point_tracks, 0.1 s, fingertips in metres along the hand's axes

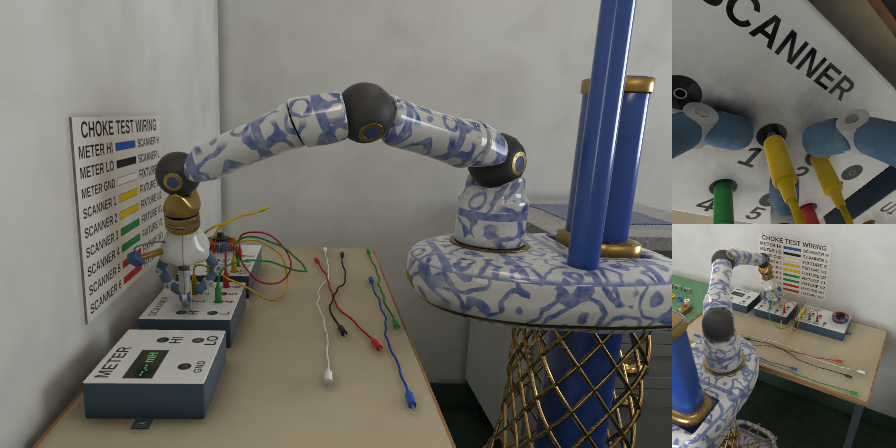R -280 137 970, -7 88 47, -19 -47 86, 30, tips 0 -28 134, 18 10 132, -17 10 133. Base. Camera 1210, 3 -98 -21
0: (183.3, 240.5, 0.914)
1: (187.2, 302.7, 0.949)
2: (188.8, 287.2, 0.991)
3 thumb: (0.000, -0.028, 0.134)
4 index: (0.018, 0.010, 0.132)
5 middle: (-0.017, 0.010, 0.133)
base: (0.000, 0.000, 0.000)

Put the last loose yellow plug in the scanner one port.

0: (184.6, 233.6, 0.923)
1: (187.4, 298.7, 0.942)
2: (189.2, 285.6, 0.989)
3 thumb: (0.000, -0.031, 0.134)
5 middle: (-0.017, 0.009, 0.133)
